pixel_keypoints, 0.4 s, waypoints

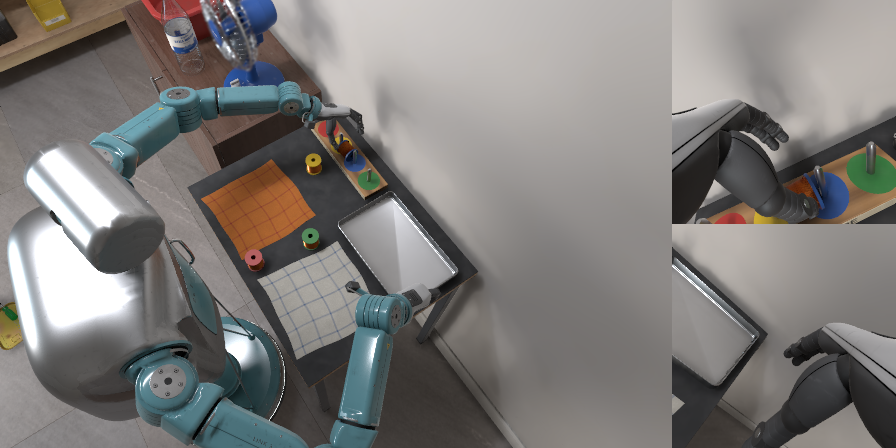R 161 190 1068, 2 46 89, 84 -49 24, 96, tips 15 -12 123, 21 106 124, 4 106 125. L 35 -255 1407, 34 67 66, -82 55 -14, 72, tips 15 -3 124, 21 -90 126, 4 -90 125. Base. Camera 1250, -2 -46 -89

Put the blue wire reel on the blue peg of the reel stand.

R577598500 L490322528498384515520361512t500500500i500500500m500500500
